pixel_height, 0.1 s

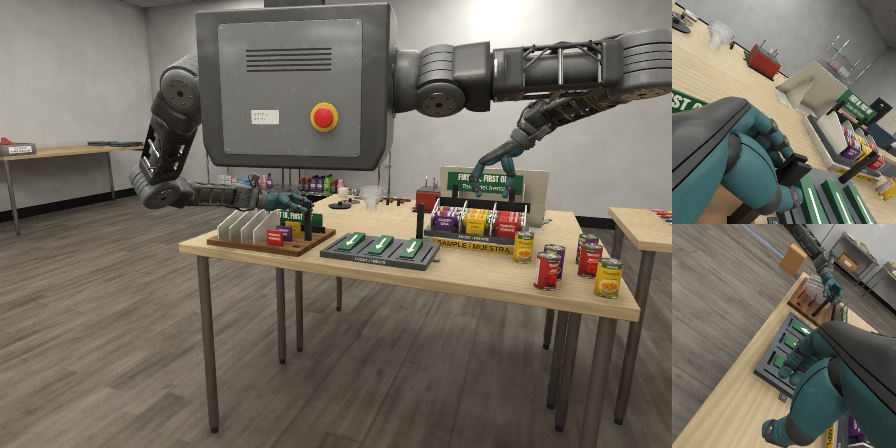R 407 195 1146, 0 100 0, -94 0 35, 49, tips 15 15 124, 21 79 126, 4 79 125, -13 79 122. L -96 303 1454, 88 31 -36, -38 0 -92, 30, tips 15 -24 125, 23 -69 126, 7 -69 126, -10 -40 66. Base. Camera 431, 0 24 97, 100 0 0

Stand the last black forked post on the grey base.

R491191237500500500501t500500500i500500500m500500500r500500500 L306207128500500500492t500494500i500507500m500506500r500500500
